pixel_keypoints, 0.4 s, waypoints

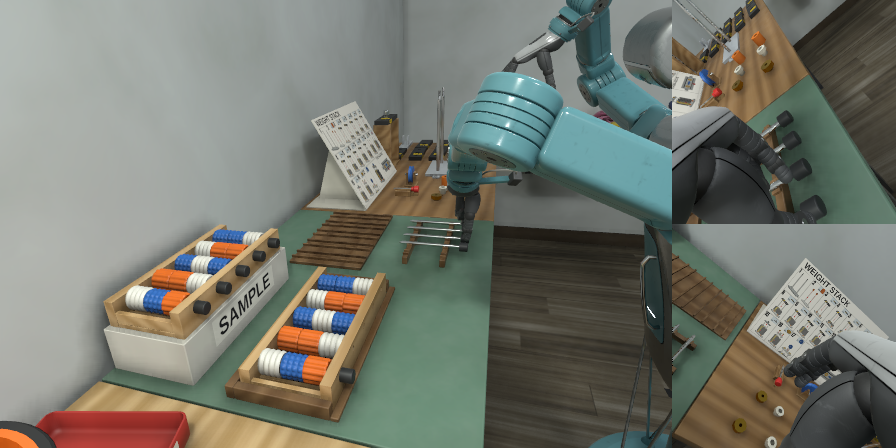R 455 -310 1036, 7 92 37, -88 -12 46, 96, tips 15 -12 123, 21 106 124, 4 106 125. L 282 13 943, 7 93 37, -16 37 -91, 18, tips 15 -24 124, 15 -70 125, 6 -44 74. Base. Camera 447, -7 -93 -37

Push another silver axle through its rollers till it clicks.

R693224500 L629453512628536510626523515t500500500i500500500m500501499 B500500500
